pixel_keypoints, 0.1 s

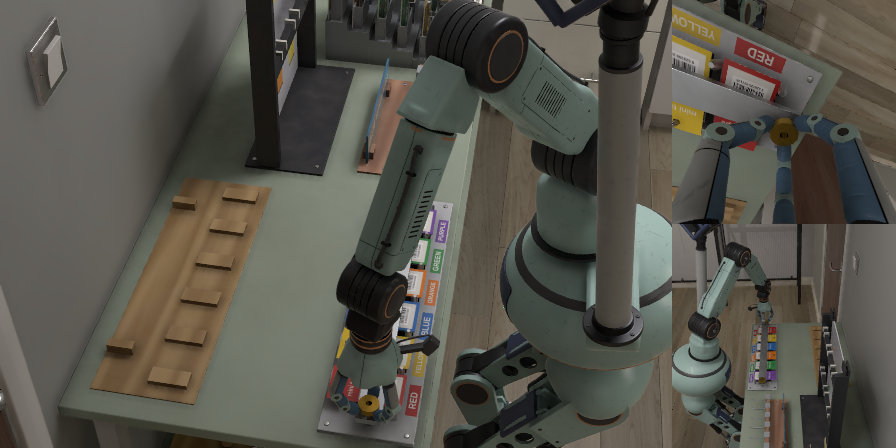R 49 271 1557, 0 73 68, -32 65 -69, 27, tips 0 -22 146, 18 11 146, -18 11 146. Base. Camera 2121, 0 -73 -68

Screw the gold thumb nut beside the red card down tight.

R534690500540758495525776505t500507497i490494496m509494496 B500500500
